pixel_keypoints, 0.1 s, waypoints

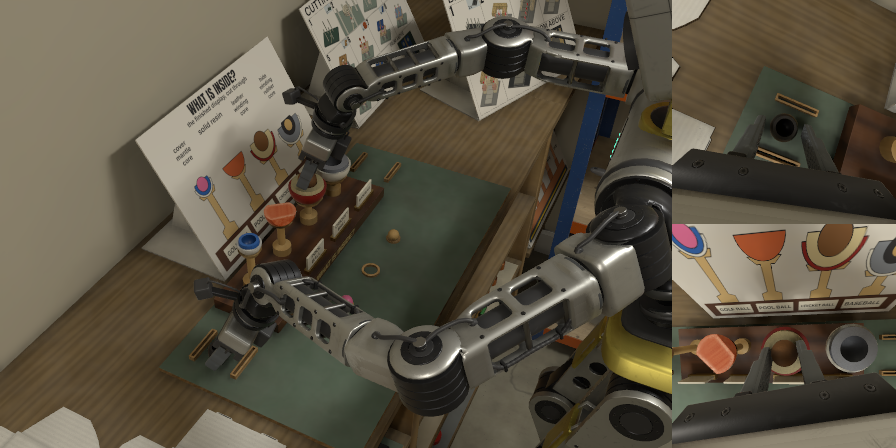R -53 -89 1412, -33 65 69, 29 -62 73, 34. L -185 201 1238, -48 56 68, 29 -62 72, 50. Base. Camera 992, 0 -76 -65

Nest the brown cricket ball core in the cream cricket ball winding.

R491355500467437501475415499 L414630500394660500376708500 B500500500
